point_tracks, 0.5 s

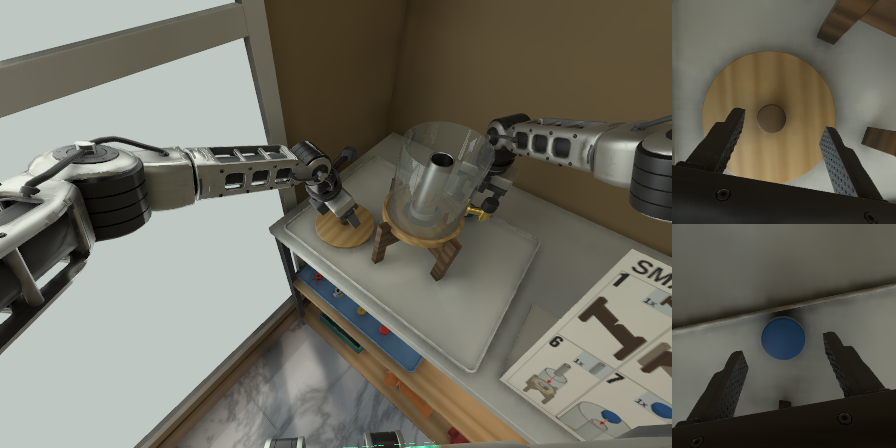R 352 -65 702, 10 53 84, 77 50 -40, 70. L 22 -27 660, 33 38 86, 58 64 -50, 70. Base. Head -3 52. Camera 1333, 0 -62 -78
0: (490.1, 164.4, 0.601)
1: (455.7, 189.8, 0.720)
2: (489.8, 206.1, 0.683)
10: (326.4, 187.5, 0.556)
11: (355.8, 223.9, 0.637)
12: (333.5, 200.9, 0.682)
base: (0.000, 0.000, 0.000)
head: (-0.051, 0.899)

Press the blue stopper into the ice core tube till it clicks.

0: (486.0, 171.0, 0.619)
1: (454.5, 195.4, 0.736)
2: (483.8, 209.9, 0.705)
head: (-0.050, 0.896)
